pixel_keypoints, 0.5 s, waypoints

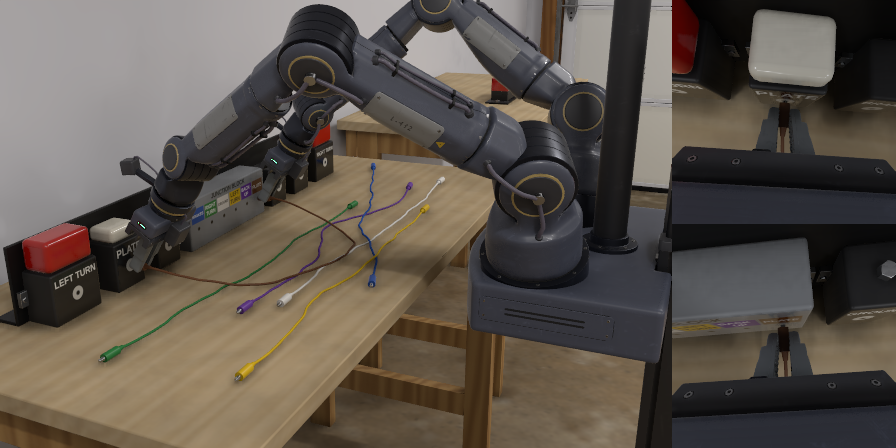R -146 -64 1660, -45 74 50, 44 -30 85, 12. L -326 62 1311, -47 73 50, 43 -31 85, 12. Base. Camera 530, -2 -94 -33

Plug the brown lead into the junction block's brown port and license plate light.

R451388502424455505428451499 L329474502306549499299555506 B500500500
